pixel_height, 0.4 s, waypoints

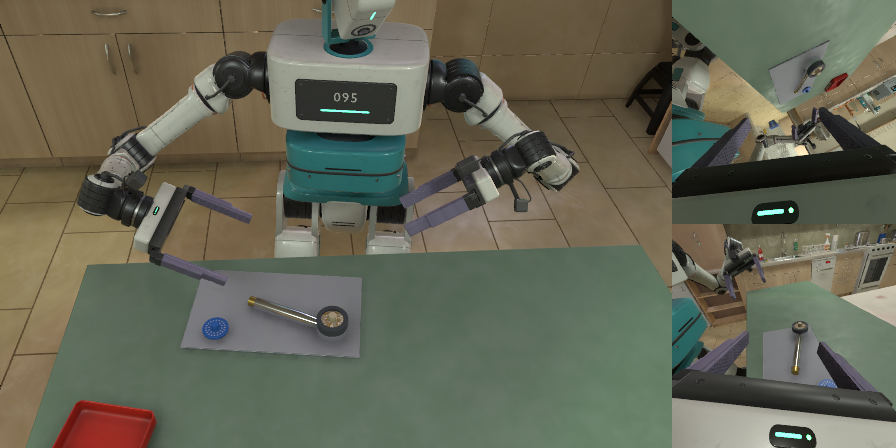R -182 776 758, 92 36 -14, -24 23 -94, 128. L 155 756 835, -86 49 -13, -4 -33 -94, 128. Base. Camera 926, 1 69 73, 100 -1 0

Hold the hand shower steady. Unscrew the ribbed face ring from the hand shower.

R247264117498504533500 L366259117508500447500 B500500500
